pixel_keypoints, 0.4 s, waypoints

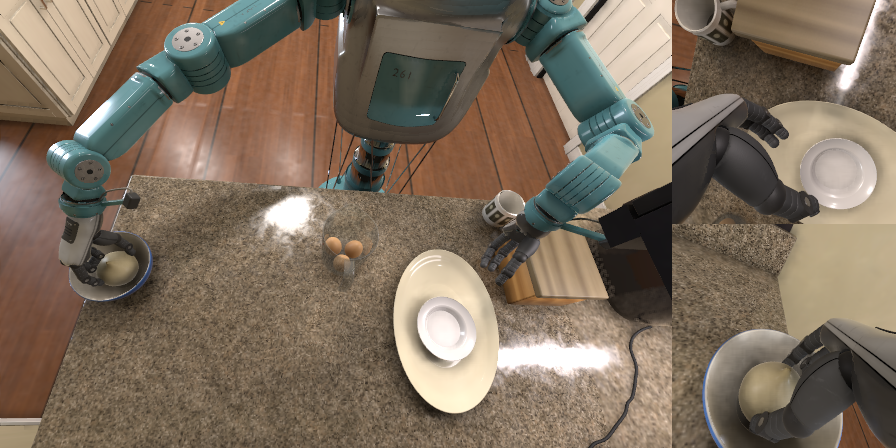R -460 87 620, 6 53 85, -50 75 -44, 41, tips 16 8 124, 14 84 126, 6 45 63. L 323 95 607, -45 85 27, -24 18 -95, 71, tips 15 -4 124, 21 -89 125, 4 -90 125. Camera 708, 13 -44 -89

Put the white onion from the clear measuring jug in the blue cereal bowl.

R234522513289550506271577517t501522498i502479498m500500500 L694493500664579505652559496t500500500i500500500m500500500
